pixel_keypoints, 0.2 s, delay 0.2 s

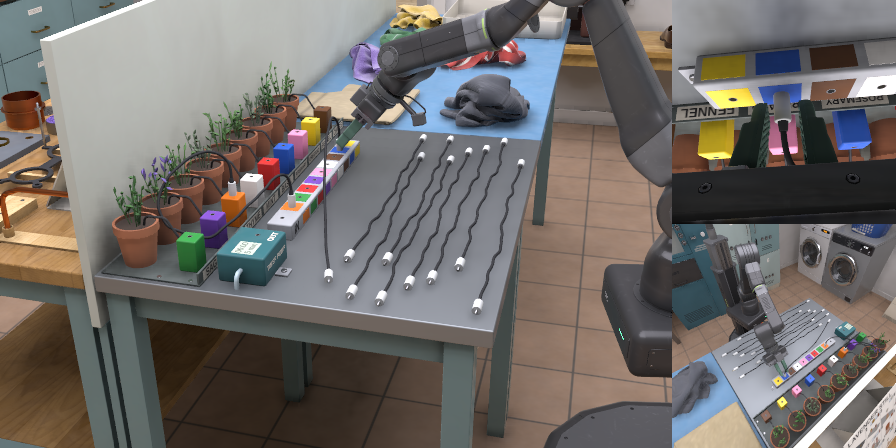R 19 -178 1714, -59 62 51, -30 42 -86, 23. Base. Camera 640, -3 -90 -43

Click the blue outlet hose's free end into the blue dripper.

R558261466530329465524335468 B500500500
